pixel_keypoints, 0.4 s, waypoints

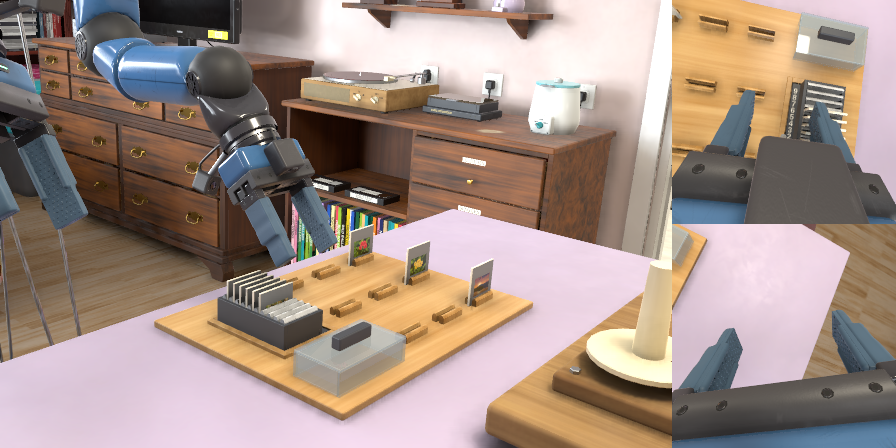R -229 -13 583, 45 89 -7, -14 -1 -99, 94. L -36 24 872, 45 88 -16, -65 20 -73, 59. Camera 378, 4 -95 -30

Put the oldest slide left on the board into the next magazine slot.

R139267500 L482366644500494655537477645
